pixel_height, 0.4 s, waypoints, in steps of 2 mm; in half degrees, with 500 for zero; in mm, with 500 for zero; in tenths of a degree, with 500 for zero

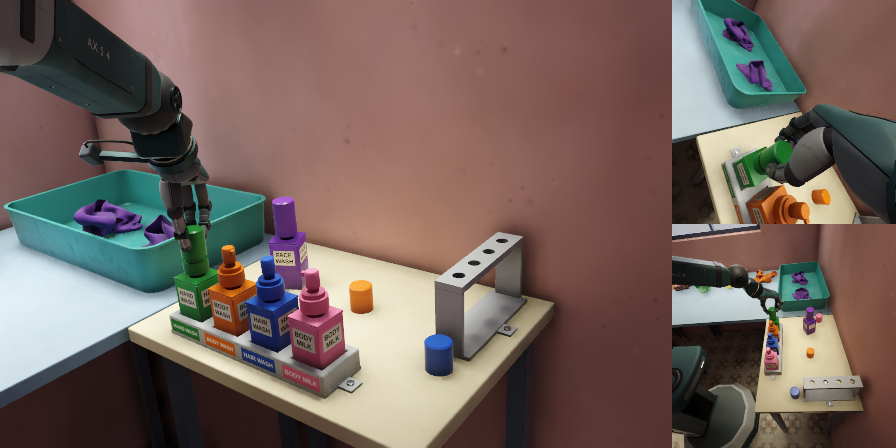R -232 318 832, -2 100 -3, 13 4 99, 30, tips 15 23 124, 24 67 126, 6 68 126. Base. Camera 1269, -3 35 93, 100 7 0

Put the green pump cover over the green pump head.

R190238473500500500511t500494500i500508500m500507500 B500500500
